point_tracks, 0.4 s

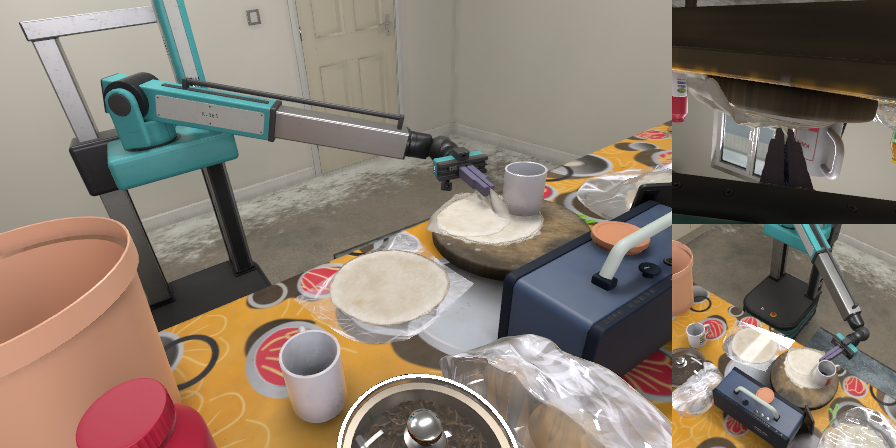R 345 -80 906, 17 50 -85, 98 -19 8, 2. Camera 1246, -12 -86 -50
0: (462.5, 168.0, 1.008)
1: (481.3, 188.9, 0.905)
2: (490.4, 187.2, 0.907)

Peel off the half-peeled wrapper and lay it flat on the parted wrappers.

0: (460.1, 166.5, 1.004)
1: (478.9, 187.2, 0.901)
2: (487.3, 185.6, 0.903)
